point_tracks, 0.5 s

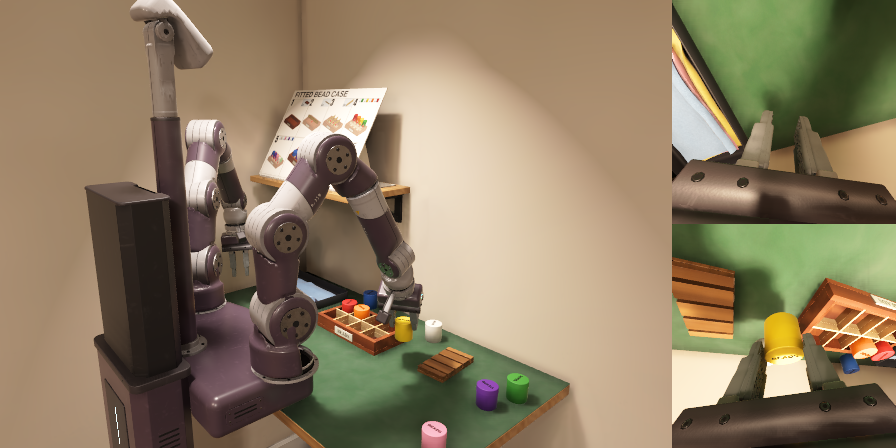R 162 233 1185, 17 72 68, -94 -8 32, 43. L -295 146 1532, 4 97 24, -99 8 -14, 27. Base. Camera 613, 0 -97 -24
0: (398.6, 288.9, 1.104)
1: (415.8, 322.3, 1.175)
2: (389.9, 318.5, 1.195)
10: (236.1, 232.9, 1.503)
11: (231.8, 271.1, 1.528)
12: (247.3, 269.6, 1.535)
base: (0.000, 0.000, 0.000)

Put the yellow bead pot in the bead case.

0: (382.2, 276.5, 1.200)
1: (393.9, 306.3, 1.281)
2: (370.6, 305.0, 1.288)
10: (236.1, 232.9, 1.504)
11: (231.9, 271.1, 1.529)
12: (247.4, 269.7, 1.536)
